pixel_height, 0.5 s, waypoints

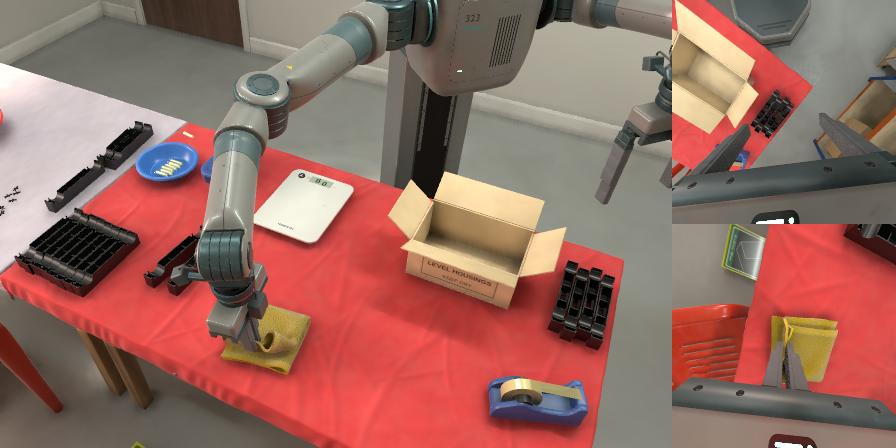R -150 854 579, 4 99 11, 30 -11 95, 6. L 532 631 752, 0 100 0, 95 0 32, 128. Camera 898, 0 69 72, 100 0 0

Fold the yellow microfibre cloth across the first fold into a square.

R250344036501500500501 L635186267500500500500
